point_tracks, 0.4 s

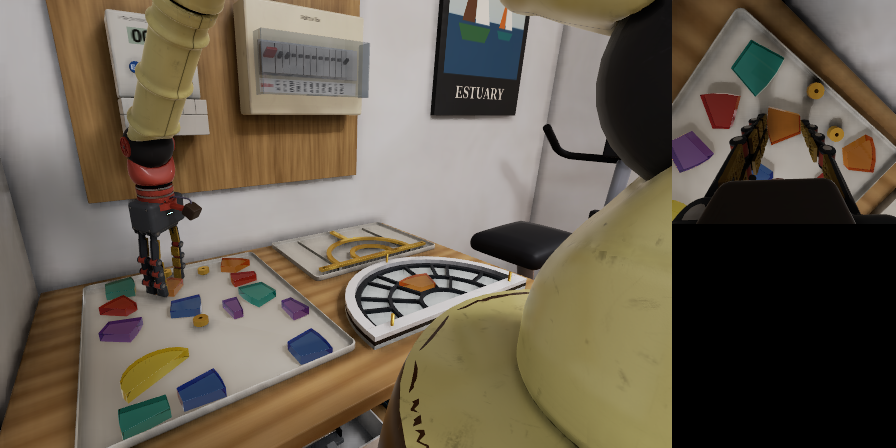R -352 113 738, -6 92 39, 26 -36 89, 53. Base. Camera 361, 0 -96 -30
0: (159.3, 224.3, 0.691)
1: (154.5, 285.9, 0.705)
2: (178.5, 268.5, 0.770)
base: (0.000, 0.000, 0.000)

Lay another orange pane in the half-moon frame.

0: (159.0, 217.9, 0.676)
1: (155.1, 280.2, 0.693)
2: (177.7, 264.2, 0.753)
